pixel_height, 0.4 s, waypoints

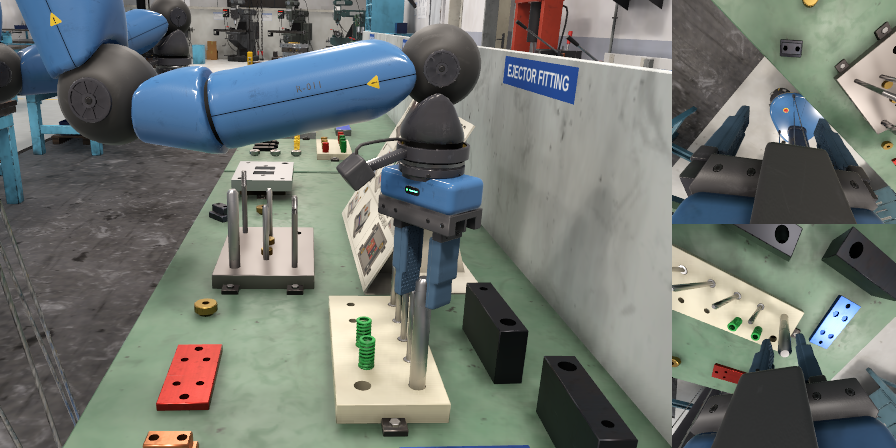R 96 257 588, 0 100 0, 64 0 -77, 34. L -305 216 1195, 0 100 0, 60 0 -80, 94. Base. Camera 398, 1 31 95, 100 -2 0

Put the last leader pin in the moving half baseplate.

R420324097500500500500 L176137182 B500500500
